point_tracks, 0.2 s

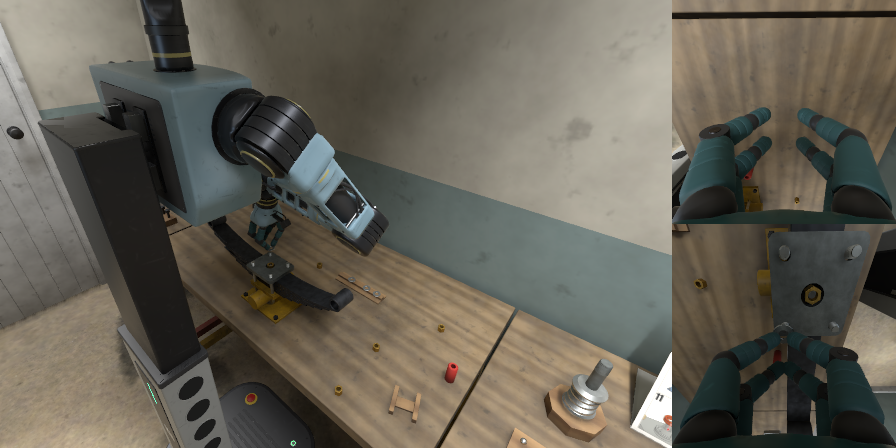R -203 50 995, -13 79 60, -66 39 -65, 6, tips 18 -11 130, 19 11 130, -19 6 130, -19 -6 130. L -397 -119 1283, -1 85 52, 67 -38 64, 27, tips 18 22 131, 19 -22 131, -19 -22 131, -19 22 131. Base. Camera 740, 2 -85 -52
0: (265.5, 206.5, 0.923)
1: (268.6, 238.3, 1.004)
2: (261.6, 242.0, 0.987)
3: (0.018, -0.011, 0.130)
4: (0.019, 0.011, 0.130)
5: (-0.019, 0.006, 0.130)
6: (-0.019, -0.006, 0.130)
10: (224.1, 161.0, 1.220)
11: (234.5, 189.3, 1.298)
12: (223.6, 193.4, 1.268)
13: (0.018, 0.022, 0.131)
14: (0.019, -0.022, 0.131)
15: (-0.019, -0.022, 0.131)
16: (-0.019, 0.022, 0.131)
base: (0.000, 0.000, 0.000)

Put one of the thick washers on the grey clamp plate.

0: (264.8, 206.8, 0.923)
1: (267.1, 239.1, 1.002)
2: (261.6, 241.9, 0.989)
3: (0.018, -0.003, 0.127)
4: (0.019, -0.001, 0.125)
5: (-0.019, -0.007, 0.123)
6: (-0.019, 0.008, 0.123)
15: (-0.019, -0.021, 0.131)
